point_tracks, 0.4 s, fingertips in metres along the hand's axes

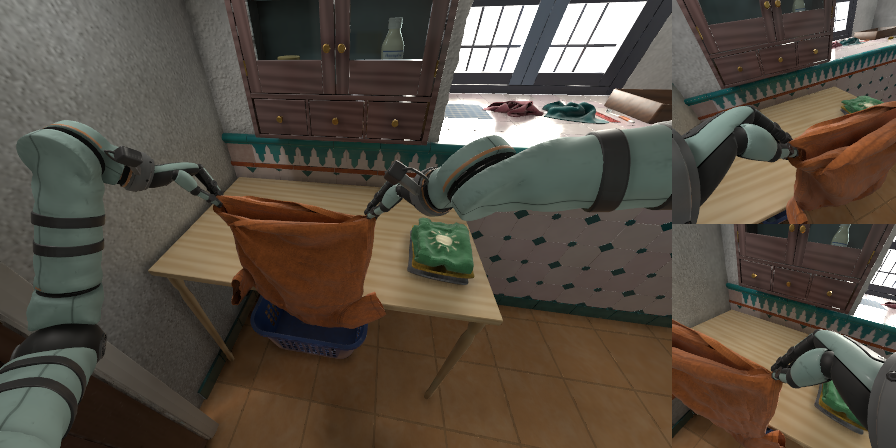R 64 -19 437, -56 55 61, 17 -65 74, 0, tips 13 38 104, 18 44 106, 3 39 106. L -233 -46 479, 60 66 45, -17 65 -74, 0, tips 14 -35 105, 18 -44 106, 3 -38 105. Base. Head 10 33. Camera 1389, -2 -77 -64
0: (423.0, 165.9, 0.364)
1: (370.3, 216.0, 0.430)
2: (370.9, 209.1, 0.445)
3 thumb: (0.013, 0.038, 0.104)
4 index: (0.018, 0.044, 0.106)
5 middle: (0.003, 0.039, 0.106)
10: (160.6, 151.1, 0.425)
11: (214.0, 202.5, 0.472)
12: (219.4, 196.6, 0.487)
13 thumb: (0.014, -0.035, 0.105)
14 index: (0.018, -0.044, 0.106)
15 middle: (0.003, -0.038, 0.105)
base: (0.000, 0.000, 0.000)
head: (0.174, 0.576)

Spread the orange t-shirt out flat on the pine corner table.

0: (418.2, 171.6, 0.392)
1: (370.5, 219.3, 0.456)
2: (371.0, 212.9, 0.472)
3 thumb: (0.017, 0.068, 0.086)
4 index: (0.015, 0.020, 0.094)
5 middle: (0.005, 0.027, 0.098)
10: (173.6, 157.1, 0.452)
11: (221.7, 206.3, 0.498)
12: (226.6, 200.8, 0.513)
13 thumb: (0.017, -0.070, 0.086)
14 index: (0.015, -0.022, 0.094)
15 middle: (0.005, -0.027, 0.098)
